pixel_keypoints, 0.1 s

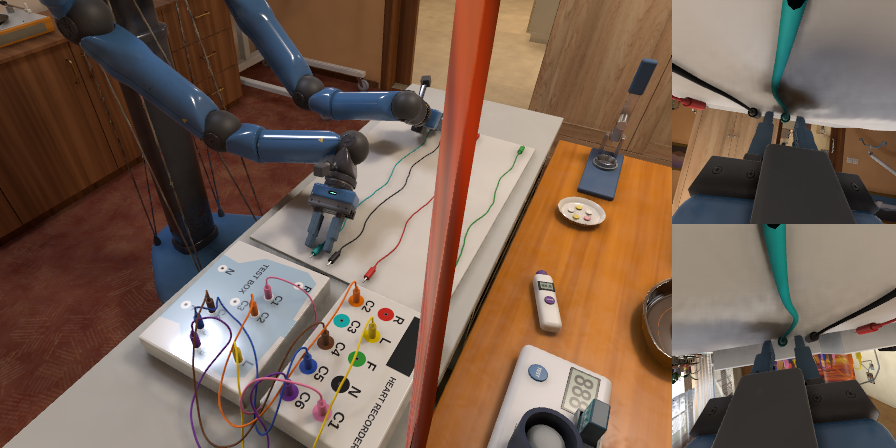R -35 42 937, -32 93 -18, 92 25 -31, 30. L 289 -295 1315, 50 0 87, -80 -39 46, 30. Base. Camera 677, -1 -75 -66

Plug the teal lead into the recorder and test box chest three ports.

R500451501472525501493534501 L583337501589346501605353501 B500500500
